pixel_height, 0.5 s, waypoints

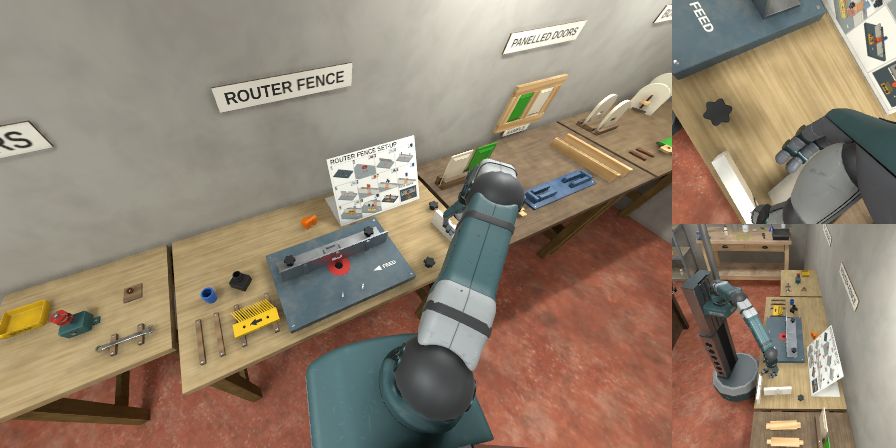R 459 785 587, 39 79 -47, -53 61 59, 47, tips 15 16 124, 21 78 125, 4 78 125. Base. Camera 925, 0 78 62, 100 0 0

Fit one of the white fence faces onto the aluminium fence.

R473239122497490502501t500501500i500499500m500500500 B500500500
